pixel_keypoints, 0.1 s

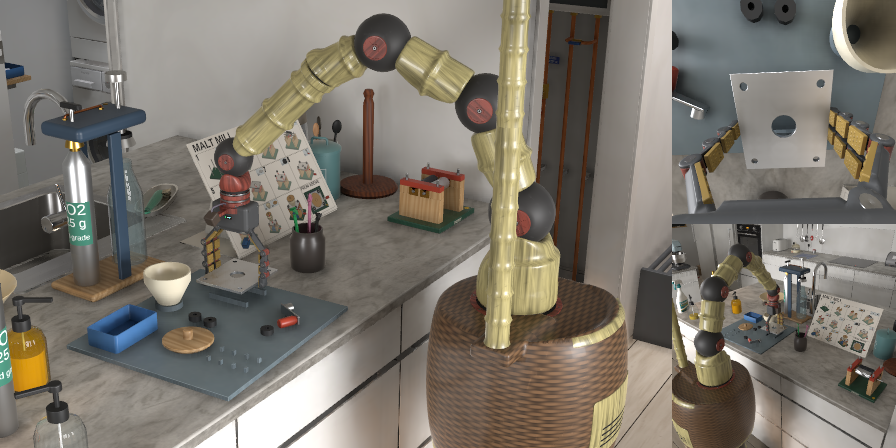R -216 117 2268, -1 93 37, -86 -19 47, 119. Base. Camera 990, 0 -93 -36

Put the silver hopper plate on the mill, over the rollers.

R399495498426580499377561497 B500500500
